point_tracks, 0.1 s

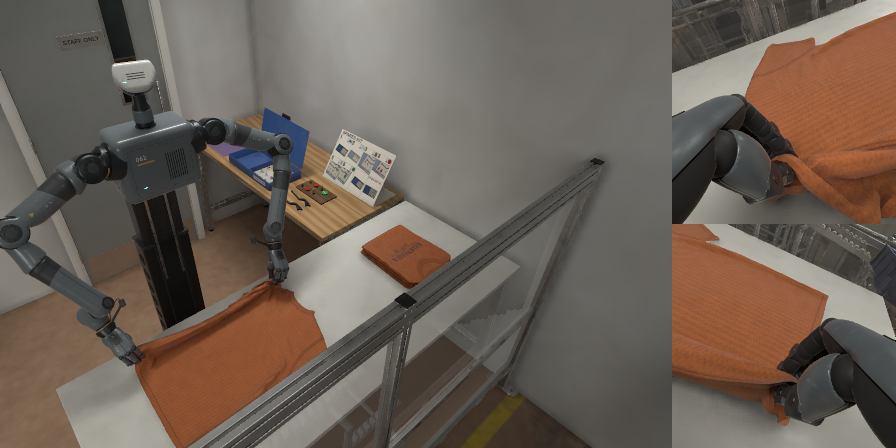R -694 460 1557, 19 65 74, 66 47 -58, 0, tips 18 47 120, 24 58 125, 6 55 124, -13 51 121. L -267 242 1862, -29 88 37, -66 -47 59, 0, tips 16 -44 121, 24 -56 126, 6 -53 125, -13 -48 121. Base. Camera 2195, 2 -80 -60
0: (119.1, 338.1, 1.469)
1: (136.7, 351.9, 1.563)
2: (139.0, 355.6, 1.551)
3: (0.018, 0.047, 0.120)
4: (0.024, 0.058, 0.125)
5: (0.006, 0.055, 0.124)
6: (-0.013, 0.051, 0.121)
10: (278.6, 256.1, 1.818)
11: (270.2, 279.2, 1.868)
12: (272.9, 281.8, 1.856)
13: (0.016, -0.044, 0.121)
14: (0.024, -0.056, 0.126)
15: (0.006, -0.053, 0.125)
16: (-0.013, -0.048, 0.121)
base: (0.000, 0.000, 0.000)

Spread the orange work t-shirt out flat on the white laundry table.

0: (122.5, 341.8, 1.464)
1: (137.9, 353.5, 1.564)
2: (140.3, 357.5, 1.553)
3: (0.021, 0.069, 0.108)
4: (0.022, 0.036, 0.115)
5: (0.006, 0.046, 0.119)
10: (280.4, 259.6, 1.810)
11: (270.6, 280.8, 1.867)
12: (273.4, 283.7, 1.857)
13: (0.021, -0.069, 0.108)
14: (0.022, -0.033, 0.115)
15: (0.006, -0.043, 0.120)
16: (-0.013, -0.047, 0.121)
